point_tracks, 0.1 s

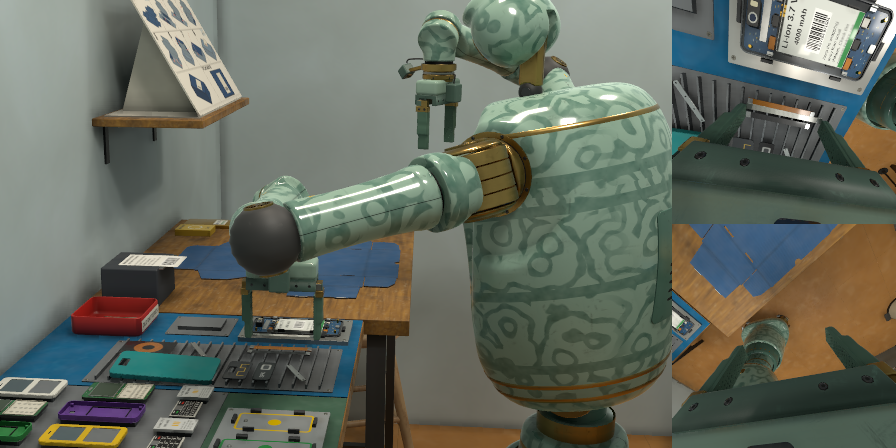R 202 -170 1858, -1 97 23, 52 -19 83, 110. L -86 172 1497, -1 97 23, 100 3 -8, 101. Base. Camera 548, 1 -97 -23
0: (437.4, 78.5, 1.831)
1: (421.3, 142.5, 1.804)
2: (449.1, 135.1, 1.913)
10: (281.3, 257.9, 1.469)
11: (318.9, 330.6, 1.492)
12: (245.1, 328.0, 1.502)
base: (0.000, 0.000, 0.000)

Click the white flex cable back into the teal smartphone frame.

0: (437.4, 78.6, 1.832)
1: (421.2, 142.6, 1.805)
2: (449.0, 135.2, 1.913)
10: (289.2, 247.5, 1.519)
11: (322.9, 317.9, 1.542)
12: (256.6, 315.6, 1.551)
base: (0.000, 0.000, 0.001)
